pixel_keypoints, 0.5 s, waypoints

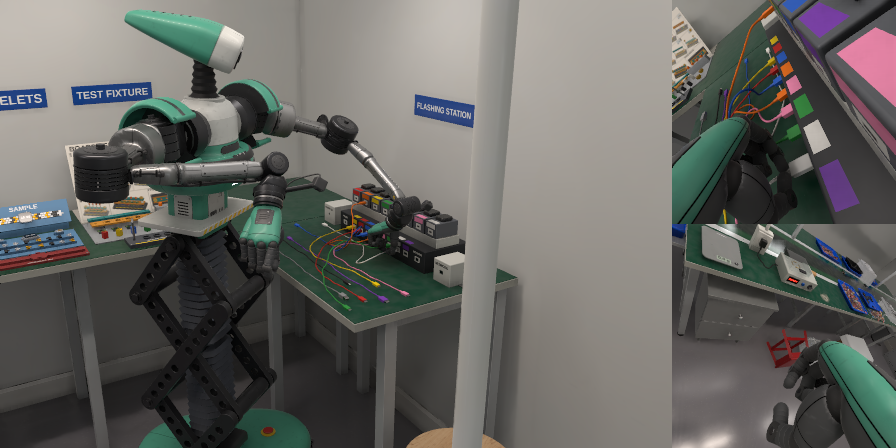R -128 104 1286, 0 95 32, -11 32 -94, 8, tips 18 30 107, 18 64 108, 6 44 74, -10 40 66, -21 39 60. L 153 93 2005, 0 92 39, 59 31 -75, 0, tips 18 -38 106, 19 -52 108, 7 -43 71, -10 -40 63, -21 -39 57. Base. Camera 763, 0 -95 -32

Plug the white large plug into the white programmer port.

R433492500436573498434580502t500500500i500500500m500500500l500500500 L550489501552545499546541503t501495498i501505497m500500500r500500500l501500501 B500500500
